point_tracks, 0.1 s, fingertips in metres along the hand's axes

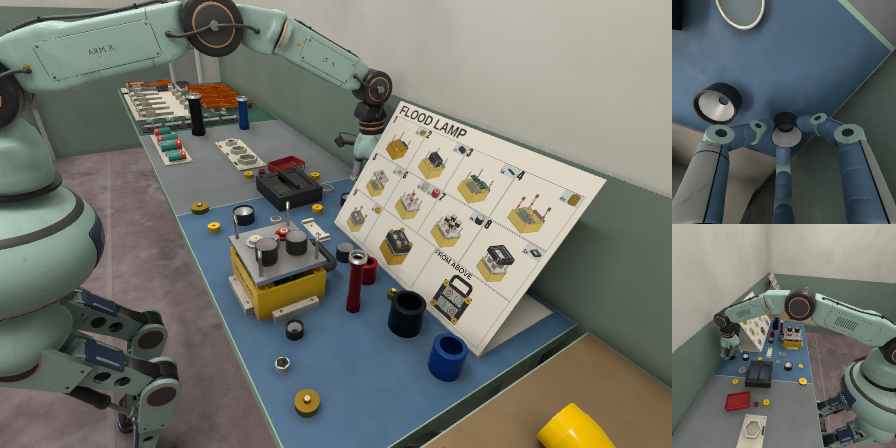R 94 -92 961, 6 86 51, 86 -31 41, 30, tips 0 -21 145, 22 12 146, -21 11 146. Base. Camera 459, 5 -84 -53
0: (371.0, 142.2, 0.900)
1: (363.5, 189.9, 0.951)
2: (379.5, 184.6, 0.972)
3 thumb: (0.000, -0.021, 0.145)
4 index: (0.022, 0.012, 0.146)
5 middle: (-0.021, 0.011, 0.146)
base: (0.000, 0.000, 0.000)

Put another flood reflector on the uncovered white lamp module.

0: (371.4, 137.8, 0.894)
1: (366.4, 185.2, 0.948)
2: (377.6, 181.5, 0.963)
3 thumb: (0.000, -0.015, 0.143)
4 index: (0.010, 0.006, 0.141)
5 middle: (-0.009, 0.005, 0.141)
